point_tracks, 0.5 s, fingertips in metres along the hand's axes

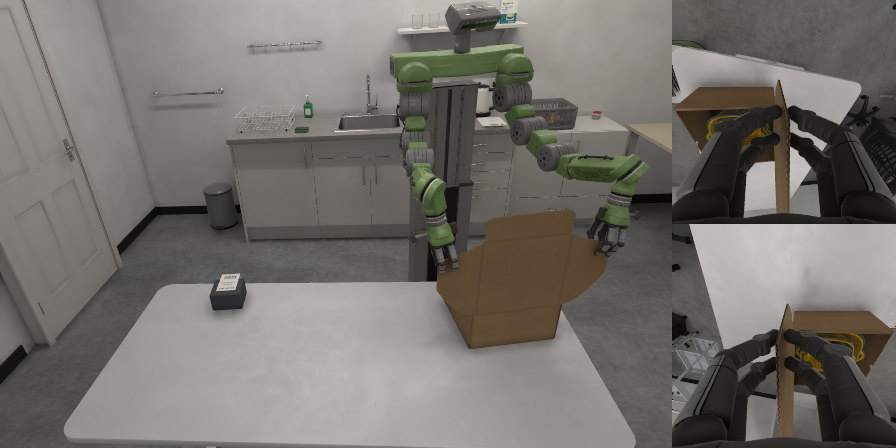R 332 130 1326, 28 89 35, -6 -35 94, 2, tips 18 -10 147, 18 8 147, -18 7 147, -18 -12 146. L 813 81 1355, -13 94 32, 12 34 -93, 4, tips 18 10 146, 18 -10 147, -18 -12 146, -18 9 147. Base. Camera 1102, -6 -88 -47
0: (437.8, 230.7, 1.284)
1: (446.8, 267.8, 1.316)
2: (444.7, 264.7, 1.336)
3 thumb: (0.018, -0.010, 0.147)
4 index: (0.018, 0.008, 0.147)
5 middle: (-0.018, 0.007, 0.147)
6 ring: (-0.018, -0.012, 0.146)
10: (613.2, 212.6, 1.316)
11: (602.8, 251.1, 1.343)
12: (597.5, 248.0, 1.366)
13 thumb: (0.018, 0.010, 0.146)
14 index: (0.018, -0.010, 0.147)
15 middle: (-0.018, -0.012, 0.146)
16 ring: (-0.018, 0.009, 0.147)
base: (0.000, 0.000, 0.000)

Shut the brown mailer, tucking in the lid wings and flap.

0: (437.6, 228.0, 1.298)
1: (445.6, 265.2, 1.329)
2: (444.5, 262.2, 1.347)
3 thumb: (0.018, -0.002, 0.142)
4 index: (0.018, -0.007, 0.140)
5 middle: (-0.018, -0.008, 0.140)
6 ring: (-0.018, 0.001, 0.141)
10: (608.9, 210.6, 1.327)
11: (599.3, 248.8, 1.356)
12: (594.2, 246.3, 1.375)
13 thumb: (0.018, 0.007, 0.147)
14 index: (0.018, -0.006, 0.146)
15 middle: (-0.018, -0.008, 0.146)
16 ring: (-0.018, 0.007, 0.147)
